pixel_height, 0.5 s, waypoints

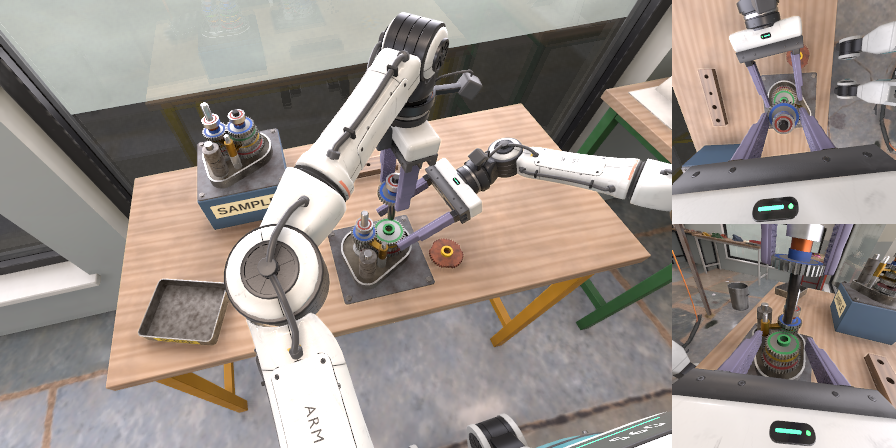R 90 604 398, -86 37 -36, -38 0 92, 81. L 81 479 393, 1 100 0, 31 0 -95, 56. Base. Camera 684, -4 83 56, 100 5 0

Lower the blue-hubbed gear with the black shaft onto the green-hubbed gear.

R465197121503497496500 L391207151500500500490 B500500500
